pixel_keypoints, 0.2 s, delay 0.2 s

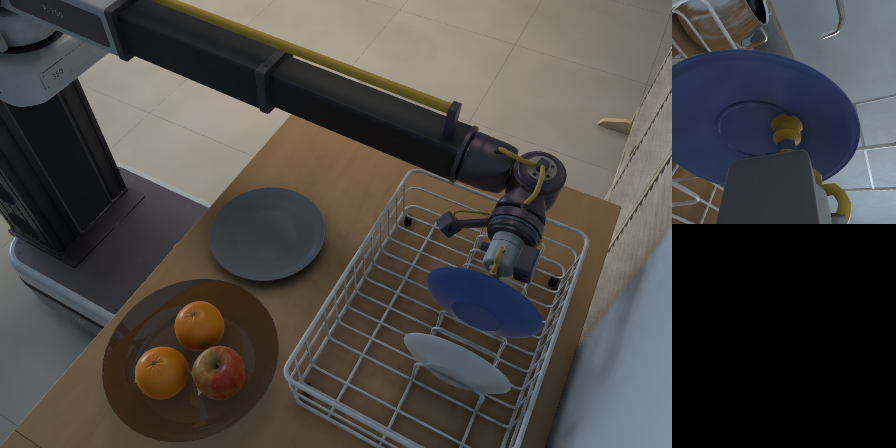R 174 98 686, -47 79 -39, -23 -54 -81, 0. Camera 809, 0 -61 -80

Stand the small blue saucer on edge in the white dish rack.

R671527562
